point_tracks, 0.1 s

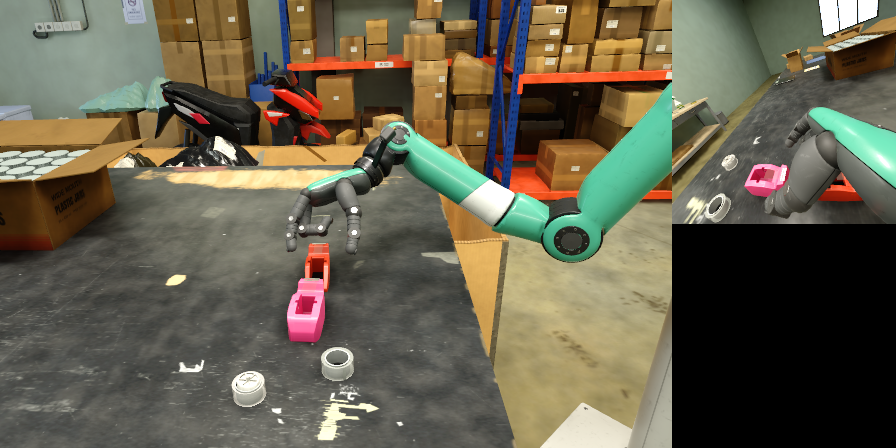R -28 35 877, -9 90 -42, -99 -3 16, 60, tips 22 2 153, 22 111 154, 8 54 93. Camera 508, -4 -91 -42
0: (326.5, 184.9, 0.927)
1: (341.7, 243.3, 0.870)
2: (298.2, 241.7, 0.883)
3: (0.022, 0.002, 0.153)
4: (0.022, 0.111, 0.154)
5: (0.008, 0.054, 0.093)

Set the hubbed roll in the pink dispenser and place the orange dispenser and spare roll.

0: (334.8, 199.1, 0.888)
1: (345.2, 261.3, 0.829)
2: (303.9, 258.1, 0.845)
3: (0.022, 0.007, 0.153)
4: (0.022, 0.108, 0.154)
